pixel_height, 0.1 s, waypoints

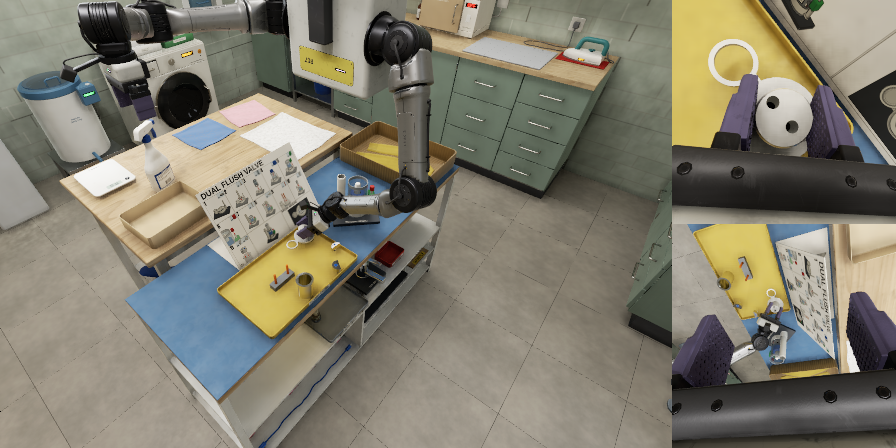R -461 392 800, 0 100 -5, -71 4 70, 94. L -124 947 957, -78 63 -6, -8 -1 100, 41. Base. Camera 1012, 0 69 72, 100 0 0

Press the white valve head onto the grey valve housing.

R135105621 L300215133500500500491 B500500500
